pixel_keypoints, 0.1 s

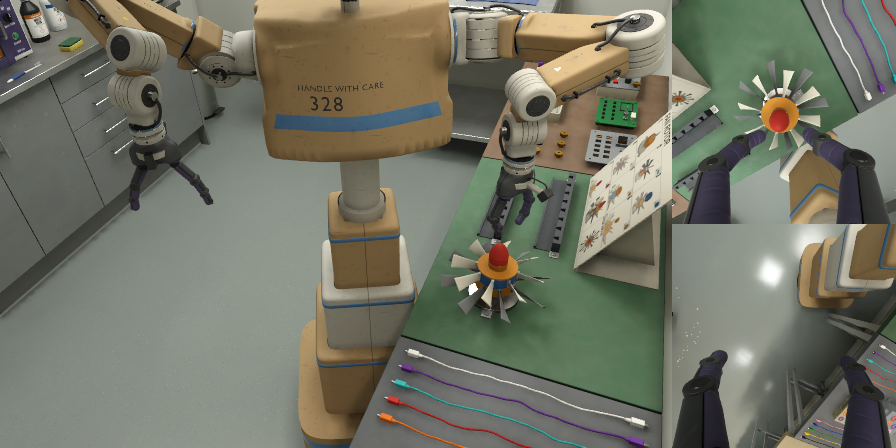R -328 -45 1109, 8 77 63, 100 -8 -3, 126, tips 0 -74 146, 0 74 147. L 371 1 1189, 9 77 64, -83 41 -38, 42, tips 0 30 146, 0 -29 146. Base. Camera 1809, -8 -77 -63

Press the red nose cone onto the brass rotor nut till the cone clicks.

done
